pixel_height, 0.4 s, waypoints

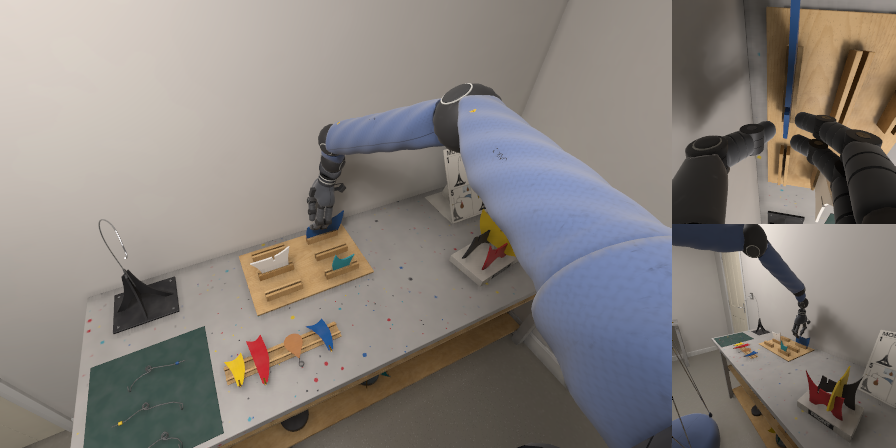R -79 809 872, -26 97 -1, 42 10 -90, 20, tips 0 -22 177, 15 22 178, -15 19 178. Base. Head -15 43. Camera 920, 0 69 73, 100 0 0

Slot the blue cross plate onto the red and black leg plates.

R314224090491500495487t500508500i500494500m500493499 B500500500
